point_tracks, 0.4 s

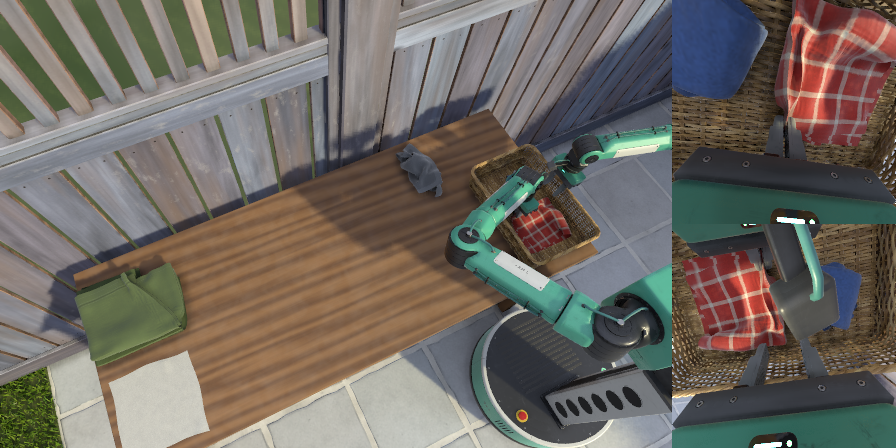R 751 -128 1639, -13 50 86, -43 -81 40, 43. L 644 -39 1672, 17 49 86, 43 74 -51, 4. Base. Camera 2326, 1 -43 -90
0: (570.2, 165.3, 1.536)
1: (556.4, 193.2, 1.626)
2: (545.4, 179.2, 1.651)
10: (522.2, 193.8, 1.569)
11: (518.6, 214.5, 1.666)
12: (514.4, 209.6, 1.678)
base: (0.000, 0.000, 0.000)

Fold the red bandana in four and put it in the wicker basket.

0: (572.1, 167.8, 1.529)
1: (557.6, 195.4, 1.620)
2: (548.1, 180.8, 1.646)
10: (522.2, 193.8, 1.569)
11: (518.3, 214.1, 1.666)
12: (514.8, 210.0, 1.677)
